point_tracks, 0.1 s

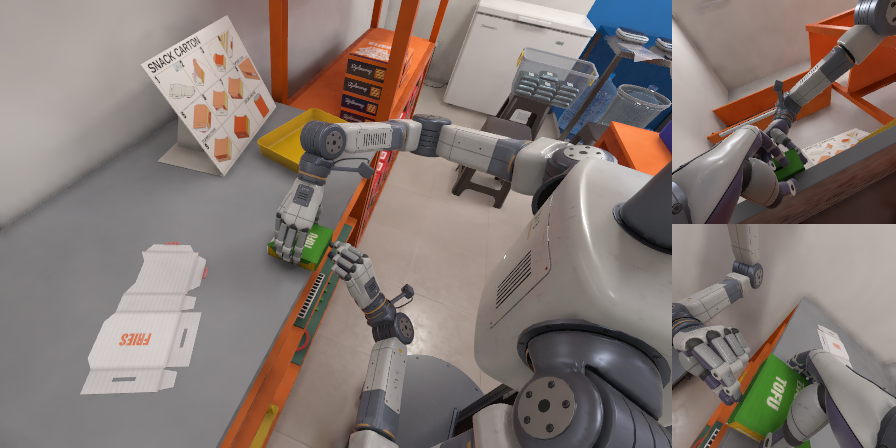R -69 39 709, -11 68 73, -35 66 -67, 96, tips 15 -14 122, 21 98 125, 4 98 126, -13 99 122, -27 94 107. L -5 62 738, -76 -48 43, -6 72 69, 9, tips 15 -28 125, 15 -62 125, 6 -43 75, -10 -40 66, -22 -39 59. Base. Camera 579, 11 -68 -72
0: (305.8, 200.9, 0.622)
1: (313.7, 223.2, 0.748)
2: (291.9, 260.0, 0.671)
3: (0.015, -0.014, 0.122)
4: (0.021, 0.098, 0.125)
5: (0.004, 0.098, 0.126)
6: (-0.013, 0.099, 0.122)
7: (-0.027, 0.094, 0.107)
10: (375.4, 279.3, 0.686)
11: (332.3, 254.2, 0.748)
12: (333.0, 245.7, 0.728)
13: (0.015, -0.028, 0.125)
14: (0.015, -0.062, 0.125)
15: (0.006, -0.043, 0.075)
16: (-0.010, -0.040, 0.066)
17: (-0.022, -0.039, 0.059)
base: (0.000, 0.000, 0.000)

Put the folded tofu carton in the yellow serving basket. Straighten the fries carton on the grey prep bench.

0: (305.7, 201.0, 0.623)
1: (312.6, 225.5, 0.744)
2: (293.4, 257.6, 0.676)
3: (0.014, -0.003, 0.123)
4: (0.022, 0.082, 0.127)
5: (0.004, 0.092, 0.127)
6: (-0.013, 0.095, 0.122)
7: (-0.027, 0.094, 0.108)
10: (376.7, 279.4, 0.685)
11: (333.4, 254.4, 0.747)
12: (334.1, 245.7, 0.726)
14: (0.015, -0.063, 0.125)
16: (-0.011, -0.040, 0.066)
17: (-0.021, -0.039, 0.059)
